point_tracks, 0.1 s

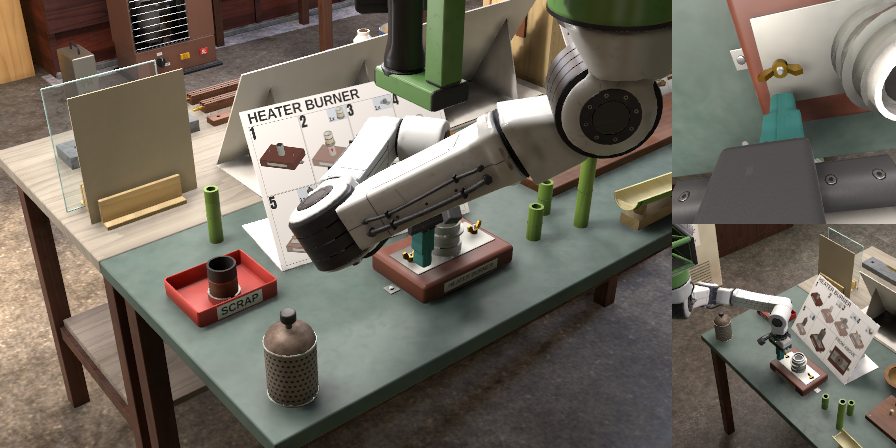R 150 58 1534, 3 86 51, 80 -33 50, 0. Base. Camera 911, -3 -86 -51
0: (423.0, 196.2, 1.473)
1: (417.0, 258.5, 1.529)
2: (425.7, 254.5, 1.539)
base: (0.000, 0.000, 0.000)

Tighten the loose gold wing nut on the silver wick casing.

0: (423.1, 196.2, 1.473)
1: (417.1, 258.4, 1.529)
2: (425.9, 254.4, 1.539)
